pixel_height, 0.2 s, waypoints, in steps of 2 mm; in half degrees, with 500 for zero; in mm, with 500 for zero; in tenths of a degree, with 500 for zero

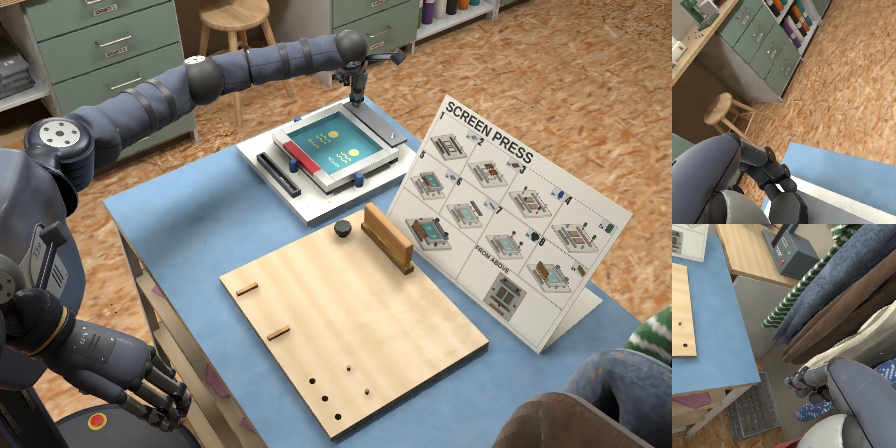R -235 735 424, 0 100 0, 99 0 -15, 96, tips 15 -12 123, 21 106 124, 4 106 125, -13 107 122, -28 104 102. L 53 985 1352, 0 100 1, -7 0 -100, 29, tips 15 -26 124, 23 -69 125, 6 -70 125, -10 -40 63, -21 -39 57. Base. Camera 1933, 0 72 69, 100 0 0

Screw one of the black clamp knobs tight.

R133391600500500500500t500500500 L356095474499546500485t501489498i500503500m501505498r500500498l501499498 B500500500
